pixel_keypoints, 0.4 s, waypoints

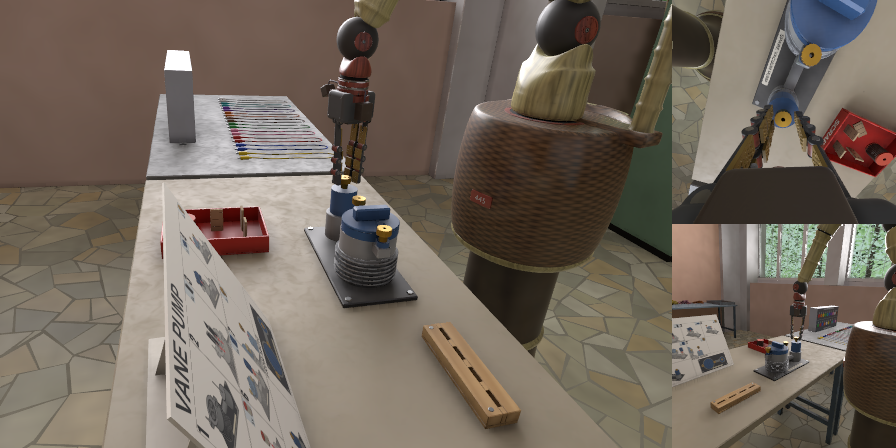R 20 -111 1060, -8 90 42, -74 23 -63, 34. Base. Camera 515, 7 -90 -43

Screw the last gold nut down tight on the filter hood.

R513343501512423491505425511 B500500500
